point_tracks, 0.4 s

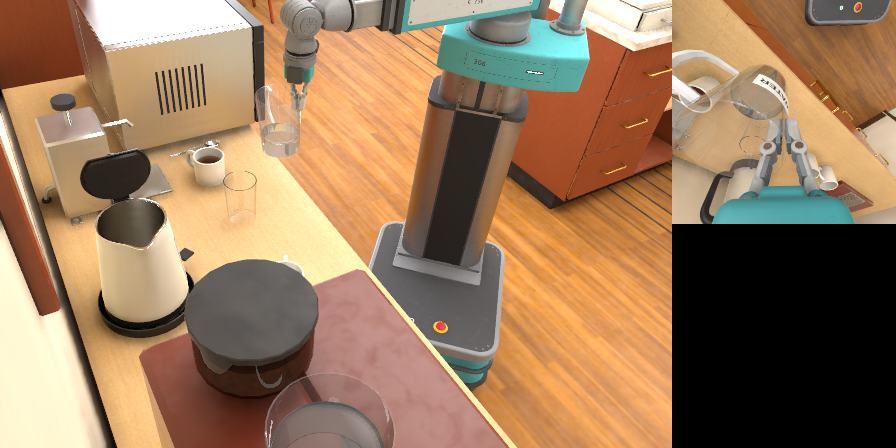R -83 -265 1320, -7 75 66, 97 20 -12, 3. Camera 908, 6 -75 -66
0: (298.9, 52.3, 1.241)
1: (292.4, 102.4, 1.322)
2: (302.3, 104.1, 1.319)

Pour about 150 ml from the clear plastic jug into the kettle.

0: (292.7, 65.1, 1.196)
1: (292.8, 117.5, 1.275)
2: (301.5, 118.7, 1.270)
